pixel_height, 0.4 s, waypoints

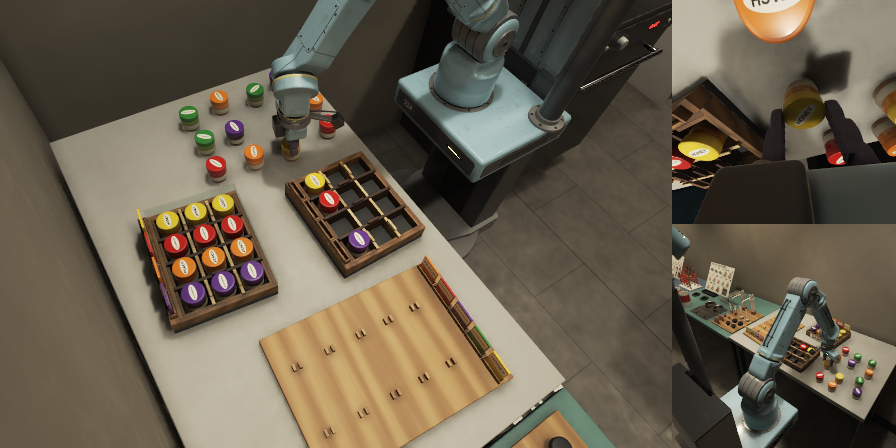R -21 811 720, 0 100 0, -30 0 95, 41. Base. Camera 861, 8 84 54, 100 -9 0

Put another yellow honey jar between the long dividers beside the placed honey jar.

R293147050499499501490 B500501500
